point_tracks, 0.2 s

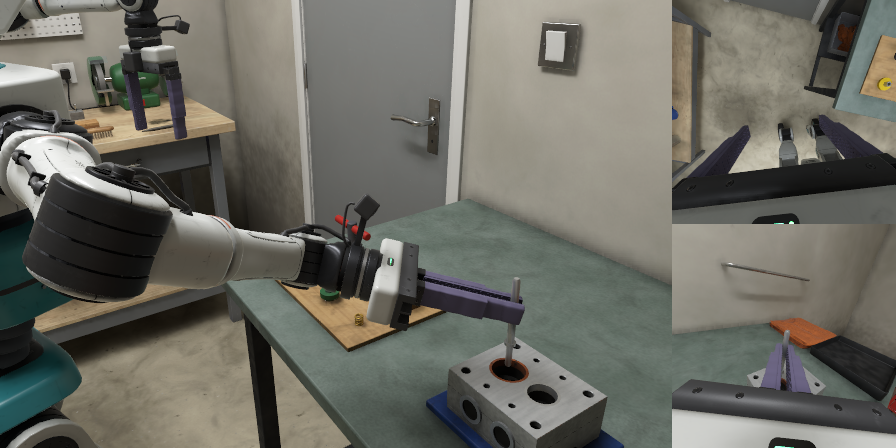R 208 101 655, 97 23 -7, -16 41 -90, 8. L -370 -201 1155, 3 91 41, 78 23 -58, 128. Camera 535, -3 -91 -41
0: (410.9, 283.9, 0.664)
1: (508.2, 301.0, 0.668)
2: (511.2, 314.0, 0.643)
10: (149.1, 68.6, 1.106)
11: (181.0, 132.0, 1.113)
12: (138.7, 122.8, 1.198)

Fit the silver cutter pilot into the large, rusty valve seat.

0: (412.7, 286.8, 0.665)
1: (510.0, 306.4, 0.666)
2: (512.1, 315.7, 0.648)
10: (149.2, 68.6, 1.106)
11: (181.1, 132.0, 1.113)
12: (138.7, 122.8, 1.198)
